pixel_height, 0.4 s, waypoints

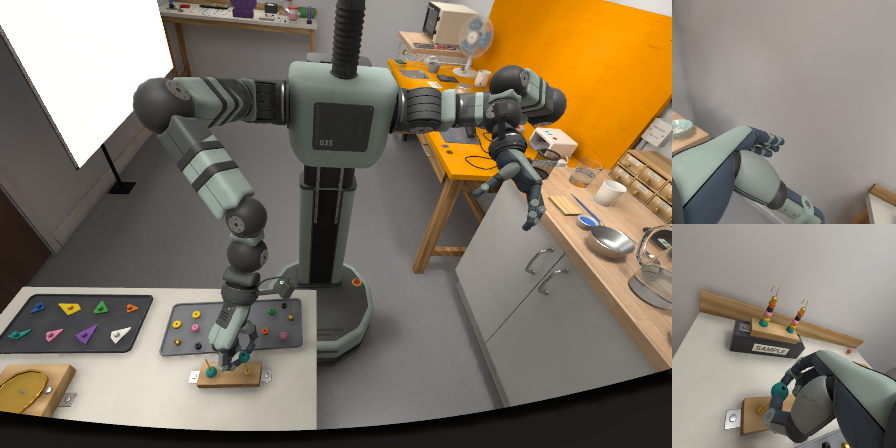R -119 597 256, 27 94 -19, -59 1 -81, 8, tips 15 24 90, 15 53 92, 5 36 57, -9 35 50. L 328 331 427, -57 52 -64, -78 -8 63, 81, tips 13 10 103, 18 -89 104, 3 -89 105, -11 -90 102. Base. Camera 682, 6 68 73, 100 -9 0

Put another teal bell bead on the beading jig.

R244363063500500500497t500502500i500496498m500500501r500500500 L502206351500500500500 B500500500
